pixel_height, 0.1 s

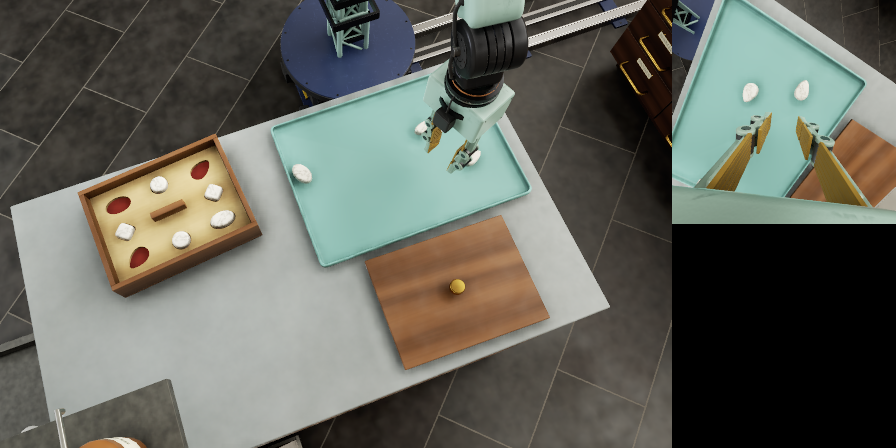R 202 1000 501, -1 100 0, 68 1 -73, 51. Camera 1083, -2 94 33, 100 2 0

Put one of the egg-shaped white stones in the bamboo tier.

R464147075500514498500
